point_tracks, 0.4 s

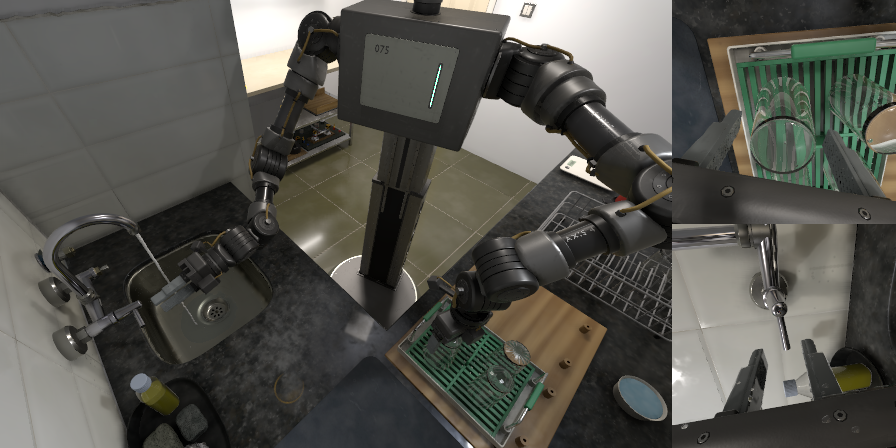R -388 176 679, -70 60 -40, -2 54 84, 36. L 257 265 694, -3 70 71, 91 -27 31, 82. Base. Camera 1637, 3 -70 -72
0: (208.3, 266.2, 0.727)
1: (156.3, 297.0, 0.655)
2: (167.8, 305.0, 0.702)
10: (464.8, 313.2, 0.608)
11: (464.3, 330.1, 0.709)
12: (428.9, 347.4, 0.678)
base: (0.000, 0.000, 0.000)

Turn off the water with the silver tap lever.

0: (188.4, 281.8, 0.705)
1: (132.4, 315.5, 0.634)
2: (145.9, 322.4, 0.681)
10: (464.8, 313.5, 0.608)
11: (464.3, 330.4, 0.709)
12: (428.9, 347.7, 0.678)
